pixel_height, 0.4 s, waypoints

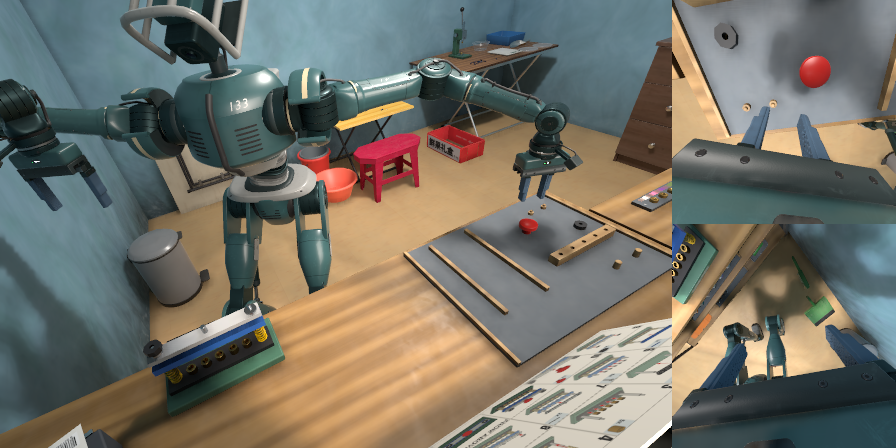R -581 312 578, 0 100 0, -100 0 8, 110. L 462 541 757, -1 100 -1, -100 -1 -8, 40. Base. Camera 623, -8 60 80, 99 13 0

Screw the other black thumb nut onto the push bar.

R079201310 L533193080500499499500 B500500500
